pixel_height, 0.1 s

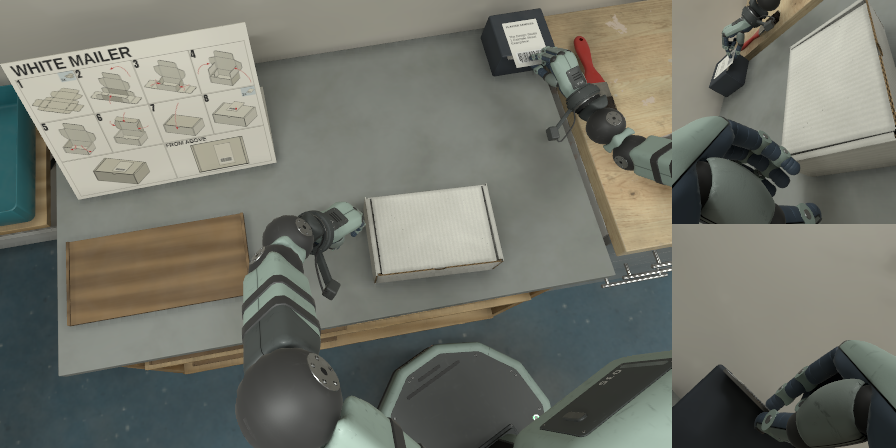R 415 929 661, -43 58 69, -26 -81 52, 0, tips 13 33 105, 13 48 106, 5 37 62, -9 34 56. L 10 853 252, 0 100 -1, -72 0 -69, 24, tips 12 -21 105, 18 -58 105, 3 -57 105, -10 -58 102. Base. Camera 1006, -1 95 31, 100 1 0

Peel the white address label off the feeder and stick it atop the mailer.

R533061077t502516492i504480491m500500497r500500498 L343237154500500500499t500500500i500500500m500499500r500500500
